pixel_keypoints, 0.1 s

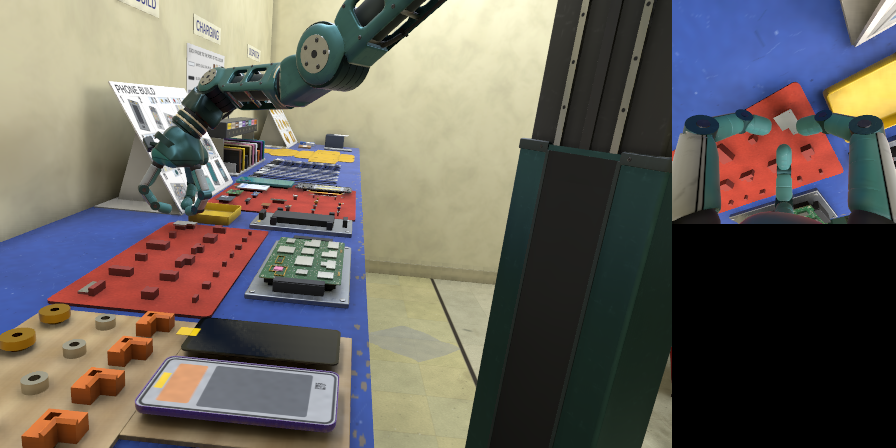R -295 -21 875, -8 96 25, 88 -5 47, 32, tips 0 -25 137, 21 12 136, -21 12 137. Base. Camera 262, 9 -96 -25

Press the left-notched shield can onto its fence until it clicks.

R345397503333491505357490502t500500500i500500500m499500500
